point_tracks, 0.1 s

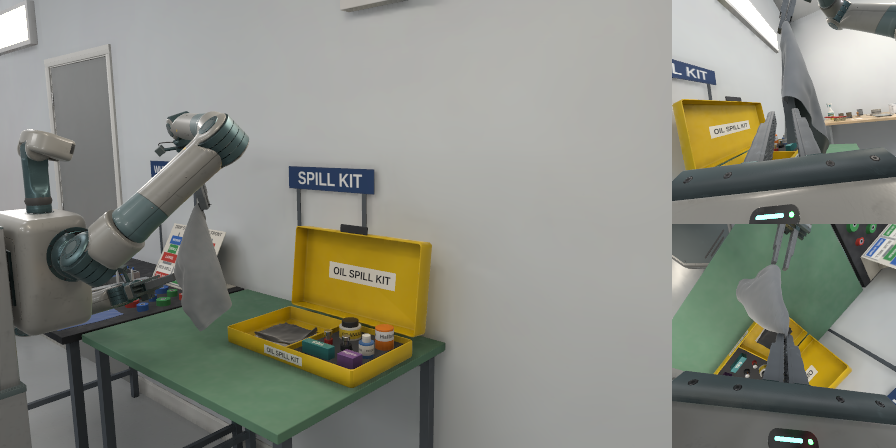R -407 -60 1727, 14 86 49, 13 -51 85, 3. L -533 174 1844, 87 -29 -41, -38 15 -91, 27. Base. Camera 697, -1 -99 -16
0: (193.5, 168.5, 1.668)
1: (202.6, 205.4, 1.717)
2: (205.0, 202.0, 1.737)
10: (147.8, 284.4, 1.893)
11: (169.6, 277.2, 1.823)
12: (178.7, 273.8, 1.866)
base: (0.000, 0.000, 0.000)

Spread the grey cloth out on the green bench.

0: (193.6, 168.6, 1.668)
1: (202.6, 205.4, 1.717)
2: (205.0, 202.0, 1.737)
10: (152.8, 282.2, 1.882)
11: (175.0, 274.9, 1.811)
12: (184.1, 271.5, 1.855)
